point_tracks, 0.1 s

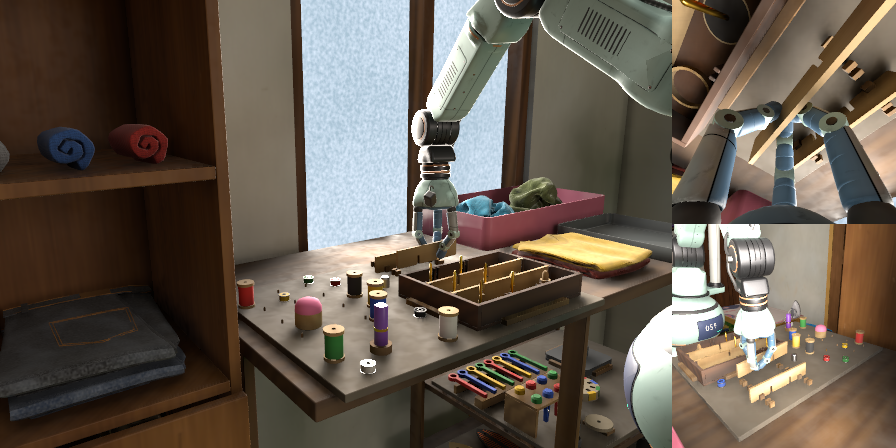R 206 57 1111, 2 99 11, -68 -7 73, 0, tips 0 -10 146, 5 5 145, -5 4 145. Base. Camera 366, -2 -97 -23
0: (434.5, 192.2, 1.098)
1: (438.8, 250.9, 1.104)
2: (430.8, 249.9, 1.119)
3: (0.000, -0.010, 0.146)
4: (0.005, 0.005, 0.145)
5: (-0.005, 0.004, 0.145)
base: (0.000, 0.000, 0.000)

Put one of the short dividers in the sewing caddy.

0: (435.3, 197.2, 1.097)
1: (444.5, 256.8, 1.095)
2: (426.9, 253.2, 1.135)
3: (0.000, 0.015, 0.130)
4: (-0.023, -0.014, 0.120)
5: (0.023, -0.013, 0.120)
